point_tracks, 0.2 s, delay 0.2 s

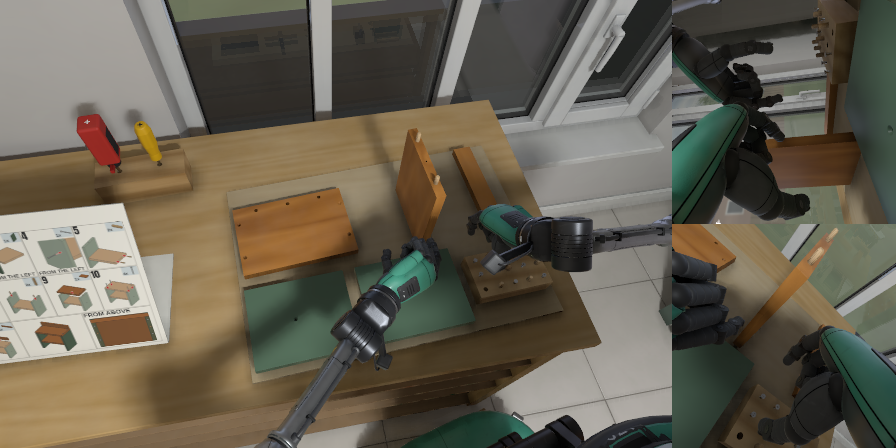R 266 44 832, -1 51 86, -33 -82 47, 45, tips 15 6 124, 15 88 126, 6 44 74, -10 40 66, -21 39 59. L 136 47 851, 0 -56 83, -95 25 17, 44, tips 15 -6 125, 15 -87 126, 6 -43 75, -10 -40 66, -22 -39 60. Base. Camera 880, 1 -50 -87
0: (503.4, 212.6, 0.728)
1: (490.6, 262.7, 0.817)
2: (473.3, 232.7, 0.847)
3: (0.015, 0.006, 0.124)
4: (0.015, 0.088, 0.126)
5: (0.006, 0.044, 0.074)
6: (-0.010, 0.040, 0.066)
7: (-0.021, 0.039, 0.059)
10: (417.9, 292.9, 0.752)
11: (391.4, 252.7, 0.857)
12: (425.5, 244.2, 0.846)
13: (0.015, -0.006, 0.125)
14: (0.015, -0.087, 0.126)
15: (0.006, -0.043, 0.075)
16: (-0.010, -0.040, 0.066)
17: (-0.022, -0.039, 0.060)
base: (0.000, 0.000, 0.000)

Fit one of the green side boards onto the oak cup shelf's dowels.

0: (496.4, 236.3, 0.755)
1: (483.6, 282.0, 0.844)
2: (469.7, 252.2, 0.874)
3: (0.015, 0.007, 0.124)
4: (0.015, 0.087, 0.126)
5: (0.006, 0.044, 0.073)
6: (-0.010, 0.040, 0.065)
7: (-0.021, 0.038, 0.059)
10: (418.4, 294.9, 0.749)
11: (388.4, 262.6, 0.860)
12: (420.2, 248.9, 0.850)
14: (0.015, -0.088, 0.126)
15: (0.006, -0.044, 0.074)
16: (-0.010, -0.040, 0.067)
17: (-0.021, -0.039, 0.060)
